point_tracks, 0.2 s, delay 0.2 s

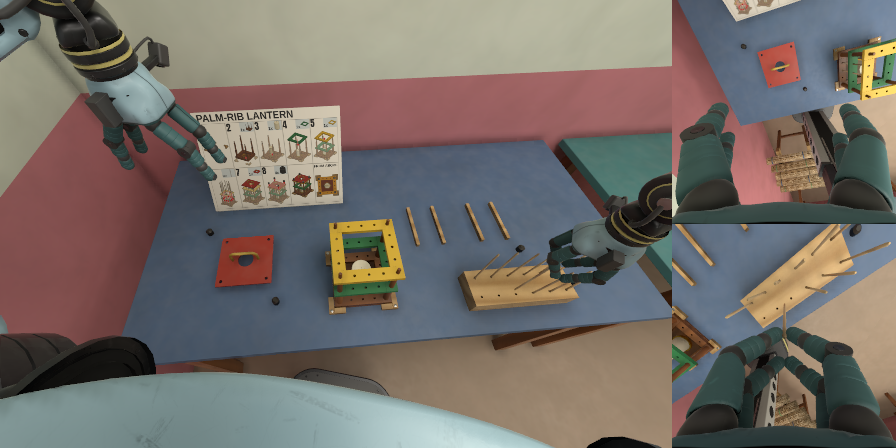R 432 83 512, 0 54 84, 86 42 -27, 1, tips 19 -8 132, 19 9 131, -19 8 131, -19 -7 131. L -248 -99 408, 0 55 83, 98 14 -10, 112, tips 19 66 131, 19 -66 131, -19 -66 131, -19 66 131. Base. Camera 722, 0 -55 -84
0: (617.0, 234.6, 0.411)
1: (555.3, 263.8, 0.515)
2: (567.6, 269.1, 0.509)
3: (0.019, -0.008, 0.132)
4: (0.019, 0.009, 0.131)
5: (-0.019, 0.008, 0.131)
6: (-0.019, -0.007, 0.131)
10: (118.5, 79.0, 0.308)
11: (212.4, 163.1, 0.402)
12: (132.1, 152.6, 0.415)
13: (0.019, 0.066, 0.131)
14: (0.019, -0.066, 0.131)
15: (-0.019, -0.066, 0.131)
16: (-0.019, 0.066, 0.131)
base: (0.000, 0.000, 0.000)

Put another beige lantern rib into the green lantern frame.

0: (581.2, 211.8, 0.362)
1: (521.6, 249.9, 0.465)
2: (534.0, 255.2, 0.459)
3: (0.019, -0.006, 0.131)
4: (0.019, 0.006, 0.130)
5: (-0.019, 0.007, 0.130)
6: (-0.019, -0.005, 0.130)
10: (118.2, 79.0, 0.309)
11: (212.2, 162.9, 0.403)
12: (132.0, 152.6, 0.415)
